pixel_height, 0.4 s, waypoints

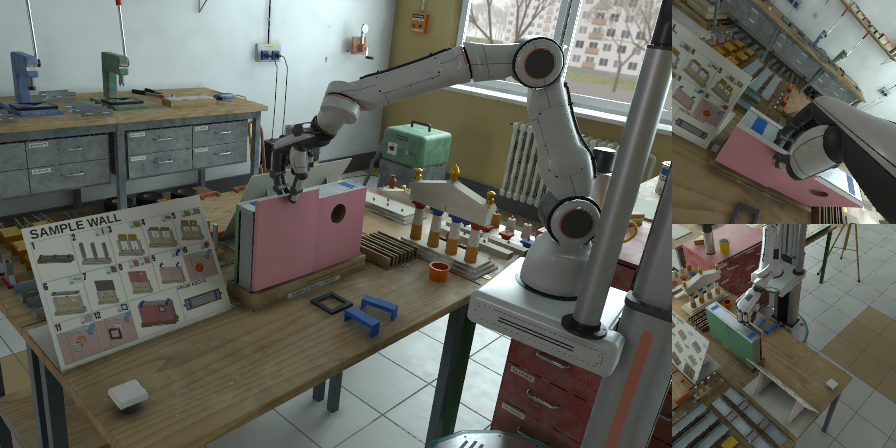R -76 466 1367, -1 100 3, -69 -3 72, 7, tips 22 52 176, 34 80 178, 10 80 178, -15 61 79, -31 60 72. Base. Camera 759, 3 36 93, 100 -9 0

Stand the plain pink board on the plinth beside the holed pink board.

R286193289500500500493t503522492i497487495m499489495r500500500l501499500
